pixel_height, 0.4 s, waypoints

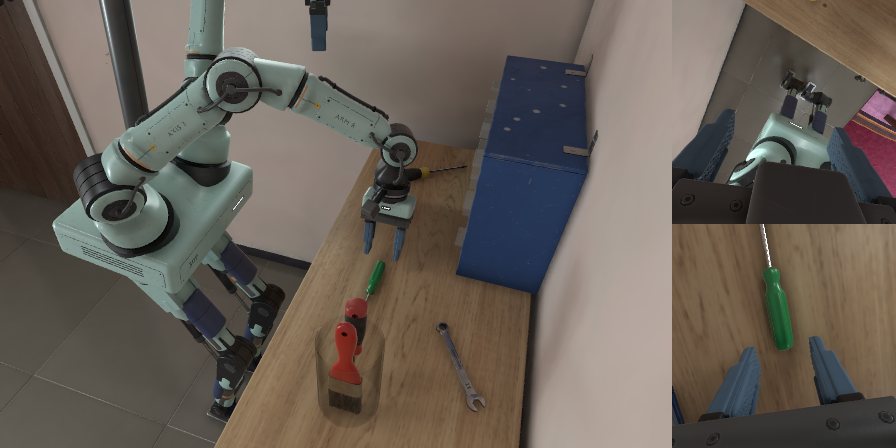R 90 713 703, -8 97 -21, -94 0 33, 49. L -36 403 1025, 0 100 0, -2 0 -100, 94. Camera 761, 0 67 74, 100 1 0

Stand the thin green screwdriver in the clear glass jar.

R380260017500500500500 L319033359
